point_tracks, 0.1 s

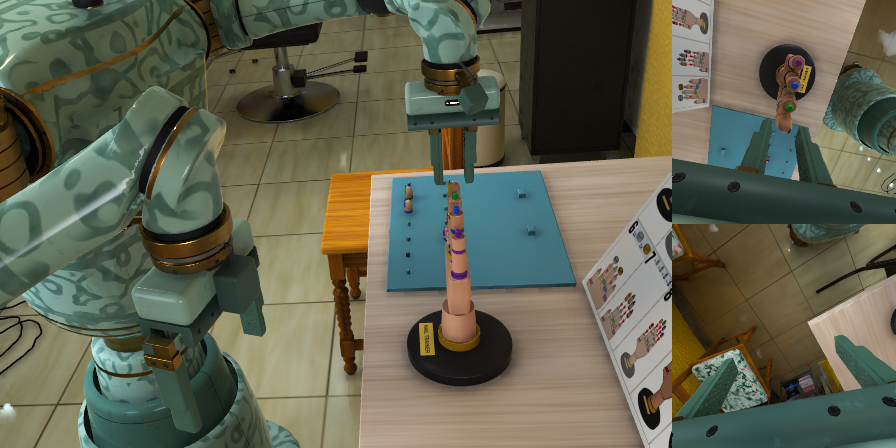R -99 124 621, 11 85 52, 36 -52 77, 110. L 153 -66 926, 11 85 51, -99 6 11, 28. Base. Camera 1463, -11 -85 -52
0: (192.3, 251.6, 0.559)
1: (182.5, 420.3, 0.571)
2: (254.4, 318.5, 0.672)
10: (450.1, 83.8, 0.864)
11: (434.2, 173.2, 0.928)
12: (471.2, 170.7, 0.923)
base: (0.000, 0.000, 0.000)

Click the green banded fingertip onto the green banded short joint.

0: (192.2, 251.3, 0.559)
1: (182.4, 419.9, 0.571)
2: (254.3, 318.3, 0.672)
10: (444.9, 63.9, 0.875)
11: (429.3, 153.5, 0.939)
12: (465.9, 151.0, 0.934)
